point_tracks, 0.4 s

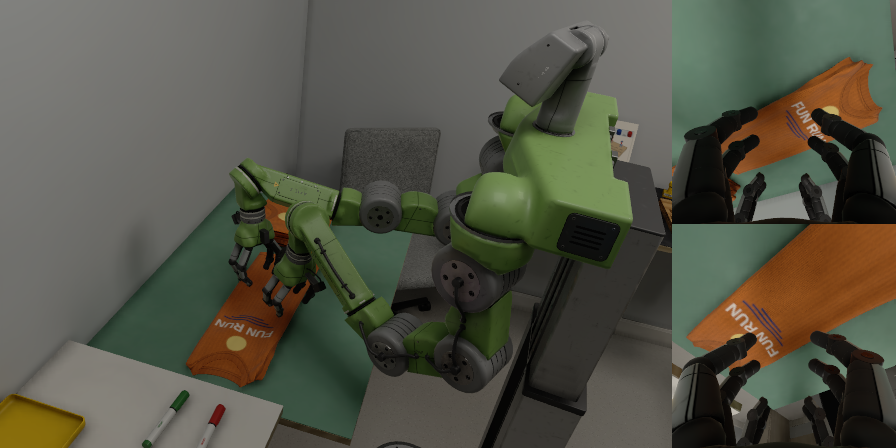R -195 122 1359, 1 90 44, 74 -30 59, 59, tips 18 -38 147, 18 37 147, -18 38 146, -18 -38 146. L -112 180 1286, -21 74 64, -74 30 -60, 59, tips 18 38 147, 18 -38 147, -18 -37 146, -18 38 146. Base. Camera 1001, 10 -83 -54
0: (253.1, 228.8, 1.306)
1: (243.4, 277.6, 1.335)
2: (269.9, 266.2, 1.382)
3: (0.018, -0.038, 0.147)
4: (0.018, 0.037, 0.147)
5: (-0.018, 0.038, 0.146)
6: (-0.018, -0.038, 0.146)
10: (295.8, 264.0, 1.210)
11: (273.8, 305.9, 1.263)
12: (300.7, 292.9, 1.310)
13: (0.018, 0.038, 0.147)
14: (0.018, -0.038, 0.147)
15: (-0.018, -0.037, 0.146)
16: (-0.018, 0.038, 0.146)
base: (0.000, 0.000, 0.000)

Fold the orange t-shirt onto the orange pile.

0: (254.1, 227.8, 1.310)
1: (244.2, 276.6, 1.339)
2: (270.7, 265.3, 1.387)
5: (-0.018, 0.037, 0.146)
10: (296.6, 262.7, 1.214)
11: (274.6, 304.7, 1.266)
12: (301.5, 291.7, 1.314)
14: (0.018, -0.037, 0.147)
15: (-0.018, -0.037, 0.147)
base: (0.014, -0.080, 0.130)
